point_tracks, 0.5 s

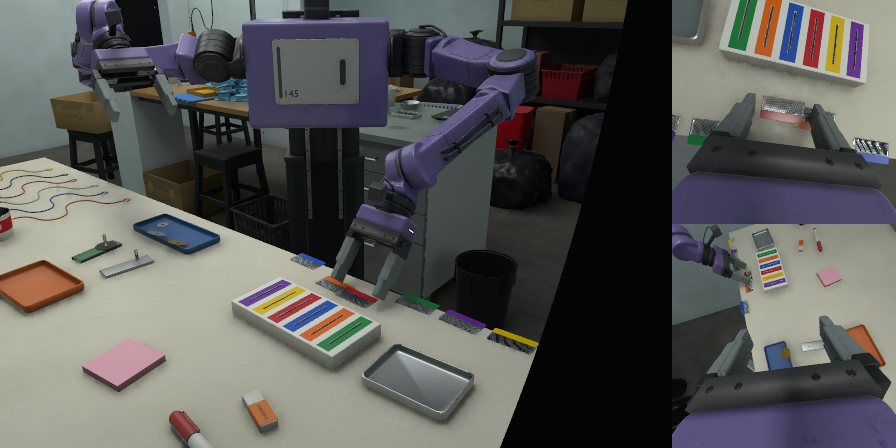R -342 -205 962, 48 83 -27, -75 24 -61, 94. L 38 95 883, -42 90 -13, -75 -27 60, 76. Camera 461, -2 -92 -39
0: (117.0, 57.0, 0.995)
1: (172.6, 104.2, 0.997)
2: (110.2, 111.5, 0.928)
10: (388.8, 215.3, 0.898)
11: (336.2, 271.7, 0.911)
12: (382.1, 291.3, 0.854)

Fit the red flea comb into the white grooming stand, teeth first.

0: (117.1, 56.9, 0.995)
1: (172.7, 104.1, 0.997)
2: (110.3, 111.4, 0.928)
10: (388.7, 220.4, 0.902)
11: (336.3, 276.4, 0.915)
12: (382.0, 296.4, 0.857)
